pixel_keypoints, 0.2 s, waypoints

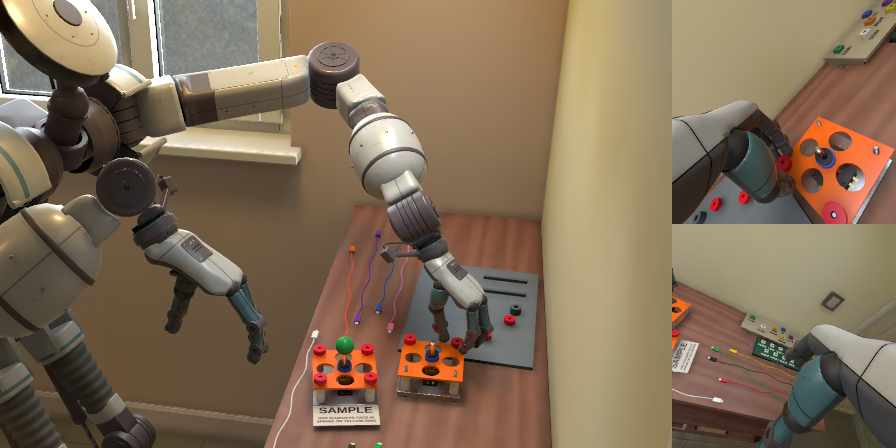R -177 161 1323, -1 89 45, 92 19 -35, 119, tips 21 -14 152, 30 130 154, 6 130 155. L 232 223 1760, -1 89 45, -83 -26 49, 28, tips 19 -34 153, 34 -82 155, 9 -83 155. Base. Camera 1059, 1 -89 -45

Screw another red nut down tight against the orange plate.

R375556500 L622592498607668494628673503t502500500i500500500m500500500 B500500500
